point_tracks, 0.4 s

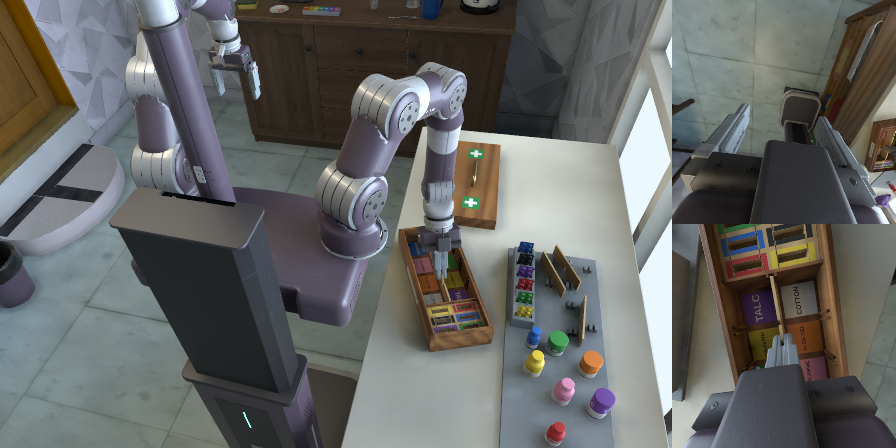R 259 121 1254, 10 92 38, -99 13 -4, 3. L -262 -356 1355, 7 69 72, 96 15 -24, 94. Base. Camera 1045, -7 -69 -72
0: (437.9, 227.3, 1.208)
1: (443.7, 271.0, 1.254)
2: (434.6, 272.2, 1.253)
10: (227.4, 48.1, 1.269)
11: (256.9, 92.2, 1.341)
12: (218.1, 88.4, 1.369)
base: (0.000, 0.000, 0.000)

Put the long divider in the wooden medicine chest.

0: (438.1, 227.2, 1.208)
1: (447.0, 270.5, 1.254)
2: (431.6, 272.6, 1.252)
10: (227.6, 48.0, 1.269)
11: (257.1, 92.1, 1.341)
12: (218.3, 88.3, 1.368)
